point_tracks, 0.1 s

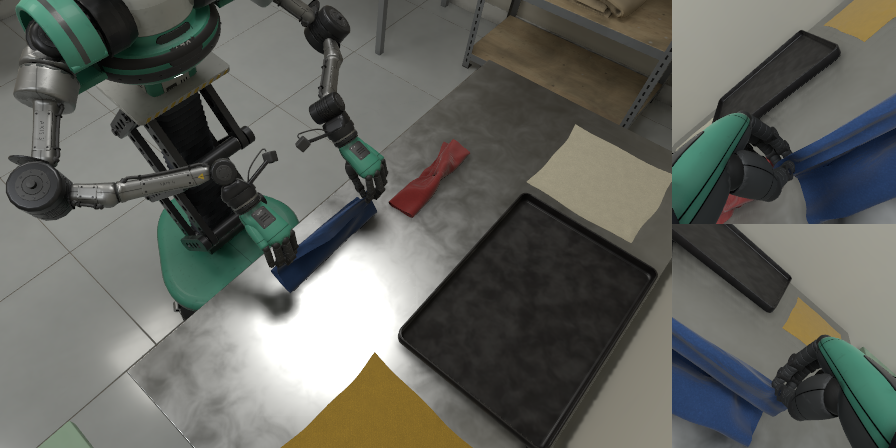R -109 63 1106, 13 66 74, 73 44 -53, 0, tips 16 49 121, 22 56 126, 4 55 125, -13 50 122, -27 53 109. L 69 -69 1222, 12 68 72, -72 -44 53, 0, tips 18 -47 120, 21 -60 125, 4 -59 125, -13 -55 122, -28 -57 109. Base. Camera 1042, 0 -57 -82
0: (272.0, 214.8, 1.017)
1: (281.3, 250.2, 1.111)
2: (287.5, 254.6, 1.101)
3: (0.016, 0.049, 0.121)
4: (0.022, 0.056, 0.126)
5: (0.004, 0.055, 0.125)
6: (-0.013, 0.050, 0.122)
7: (-0.027, 0.053, 0.109)
10: (359.6, 154.4, 1.135)
11: (360.8, 192.0, 1.227)
12: (367.2, 195.4, 1.216)
13: (0.018, -0.047, 0.120)
14: (0.021, -0.060, 0.125)
15: (0.004, -0.059, 0.125)
16: (-0.013, -0.055, 0.122)
17: (-0.028, -0.057, 0.109)
base: (0.000, 0.000, 0.000)

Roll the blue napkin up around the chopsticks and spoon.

0: (264.6, 211.6, 1.036)
1: (275.3, 247.4, 1.129)
2: (281.3, 251.6, 1.118)
3: (0.018, 0.066, 0.112)
4: (0.020, 0.040, 0.120)
5: (0.005, 0.048, 0.122)
10: (353.5, 152.6, 1.149)
11: (356.0, 190.5, 1.240)
12: (362.3, 193.7, 1.229)
13: (0.018, -0.062, 0.113)
14: (0.020, -0.044, 0.119)
15: (0.004, -0.053, 0.122)
